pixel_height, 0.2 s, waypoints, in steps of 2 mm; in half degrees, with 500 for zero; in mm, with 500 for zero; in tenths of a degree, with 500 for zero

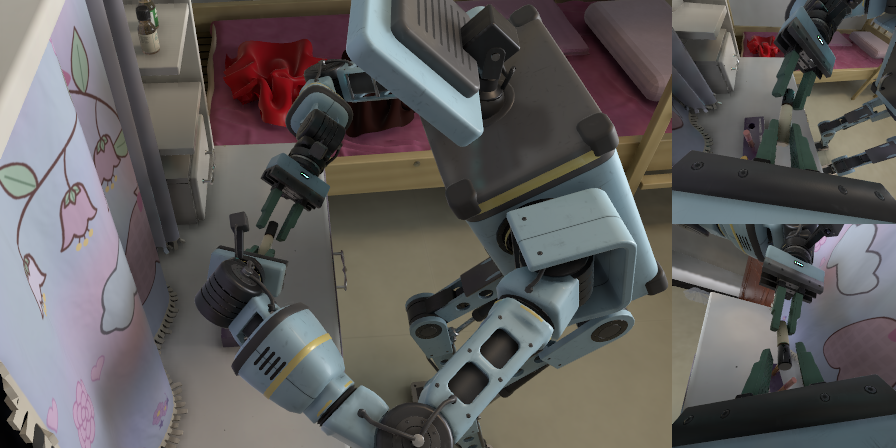R -96 838 769, -39 30 -87, -77 -63 12, 33. L -111 836 707, 12 56 82, 98 9 -20, 17. Base. Camera 1805, 1 73 68, 100 -2 0

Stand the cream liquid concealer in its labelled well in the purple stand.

R272228483497485541500 L261254484500500500483 B501500500
